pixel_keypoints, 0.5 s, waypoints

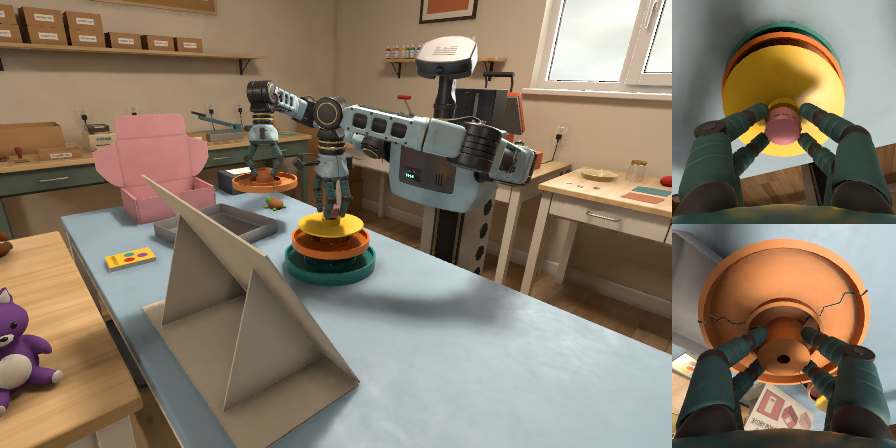R -208 -153 1113, 0 98 18, 99 -2 12, 31, tips 18 -23 131, 19 25 131, -19 23 131, -19 -26 131. L -12 -35 897, -1 93 37, -37 -35 86, 30, tips 19 23 131, 19 -24 131, -19 -23 131, -19 23 131. Base. Camera 438, 2 -93 -37

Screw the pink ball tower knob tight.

R427358500423421501434421499t500513496i501476491m501477491r501525490 L495401500485477475503477527t500500500i500500500m500500500r500500500 B500500500
